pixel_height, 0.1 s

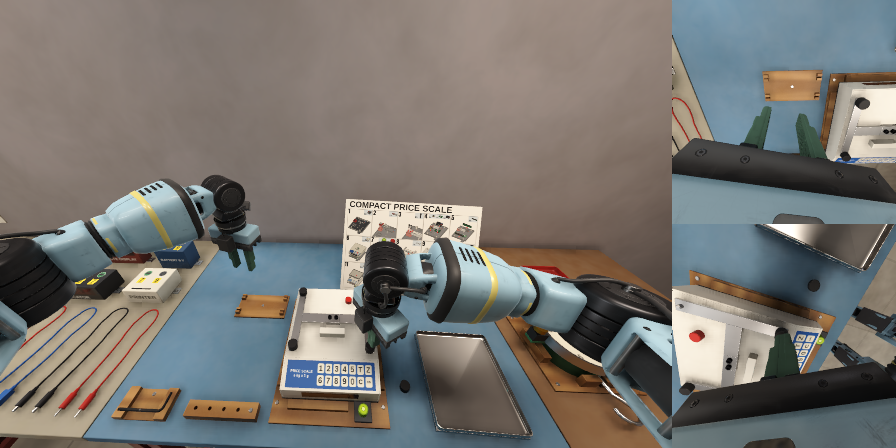R 81 474 271, 0 100 0, 47 0 -88, 0. L -248 424 451, 0 100 -1, 96 0 -29, 36. Base. Camera 602, 0 55 84, 100 0 0

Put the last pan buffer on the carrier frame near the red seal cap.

R386345130500500500540 L243263177500500500500 B500500500
